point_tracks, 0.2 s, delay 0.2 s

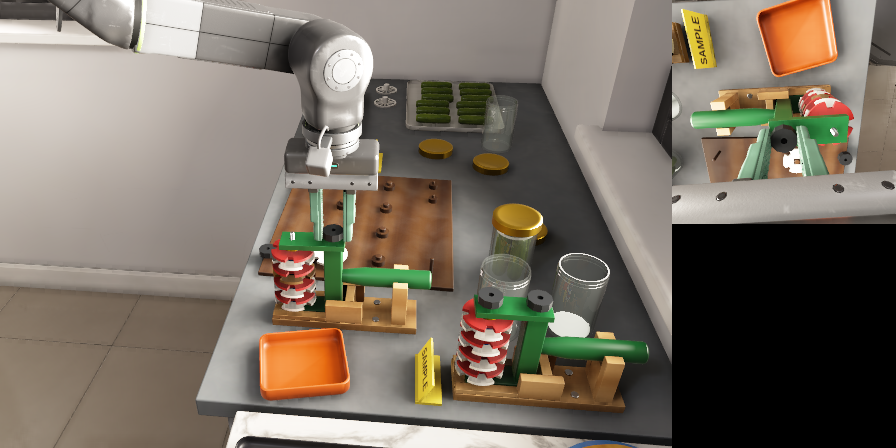R -4 7 802, 1 84 55, -100 -3 6, 27. Base. Camera 596, -1 -83 -55
0: (331.2, 145.1, 0.736)
1: (350.1, 229.3, 0.800)
2: (314.2, 228.1, 0.803)
base: (0.000, 0.000, 0.000)

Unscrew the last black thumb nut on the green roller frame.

0: (331.2, 145.1, 0.735)
1: (341.8, 223.0, 0.812)
2: (321.9, 234.5, 0.790)
